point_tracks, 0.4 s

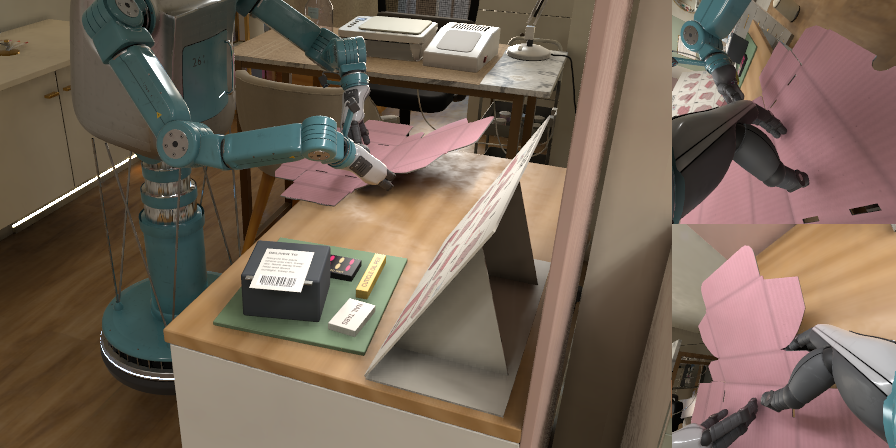R 80 -131 1566, 14 -18 97, 72 70 3, 62, tips 15 10 124, 20 89 125, 4 84 125. L 63 -176 1705, 33 82 46, 18 -54 82, 69, tips 15 -4 124, 19 -87 125, 4 -90 125. Base. Camera 1486, 1 -88 -47
0: (367.7, 167.0, 1.449)
1: (359.1, 147.7, 1.564)
2: (386.7, 174.5, 1.567)
3: (0.015, 0.010, 0.124)
4: (0.020, 0.089, 0.125)
5: (0.004, 0.084, 0.125)
10: (345.5, 100.3, 1.650)
11: (365.3, 138.4, 1.742)
12: (359.4, 155.9, 1.669)
13: (0.015, -0.004, 0.124)
14: (0.019, -0.087, 0.125)
15: (0.004, -0.090, 0.125)
base: (0.000, 0.000, 0.000)

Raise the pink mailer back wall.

0: (368.3, 166.3, 1.447)
1: (360.2, 147.4, 1.563)
2: (387.0, 173.2, 1.565)
3: (0.015, 0.009, 0.124)
4: (0.022, 0.080, 0.125)
10: (345.8, 106.6, 1.656)
11: (365.4, 143.0, 1.752)
12: (359.4, 162.0, 1.678)
14: (0.022, -0.092, 0.125)
